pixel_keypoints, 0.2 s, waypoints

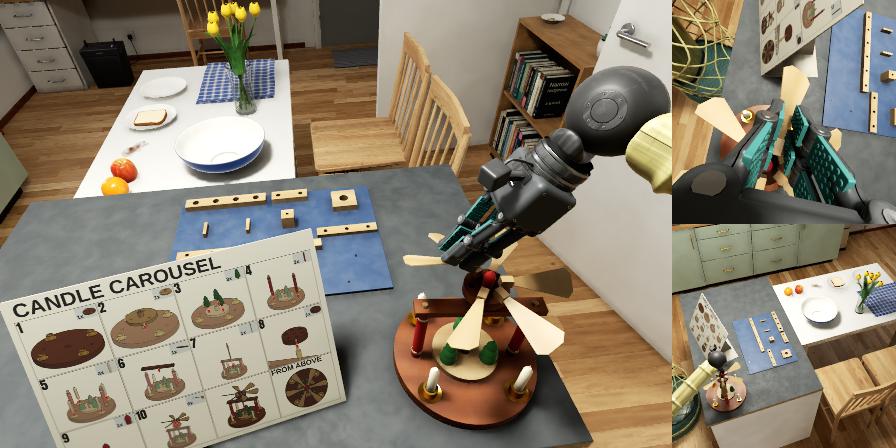R 169 36 559, -47 64 61, 0 -69 72, 11. Base. Camera 698, -4 -73 -69

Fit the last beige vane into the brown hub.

R693460510628561512624539506 B500500500
